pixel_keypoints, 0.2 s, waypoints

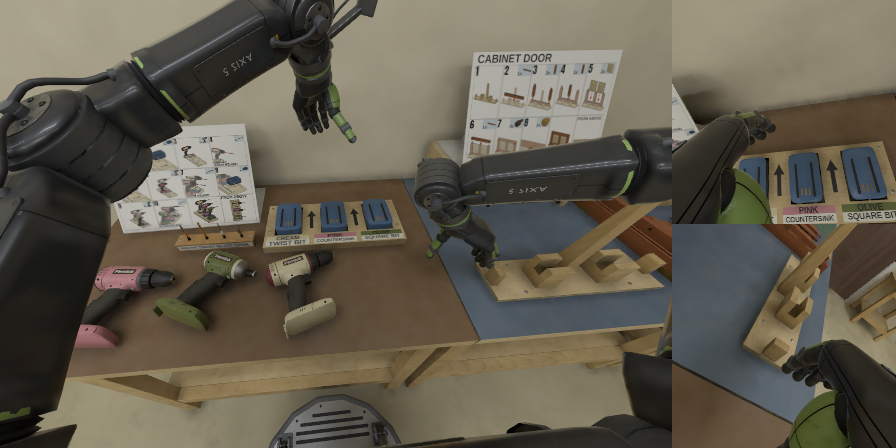R 262 65 510, 0 70 71, 100 0 0, 88, tips 15 -5 125, 21 98 126, 4 98 126, -13 99 121, -27 99 105. L 3 -190 486, 38 69 61, 39 48 -79, 96, tips 15 28 114, 21 -121 115, 4 -122 116, -12 -122 112, -28 -115 94. Base. Camera 540, 0 -70 -71

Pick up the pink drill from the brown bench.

R640483501t500500500i500500500m500500500r500500500l499501500 L475272501512373500491358500t500501499i500499499m500500500r500499500l499497497 B500508500
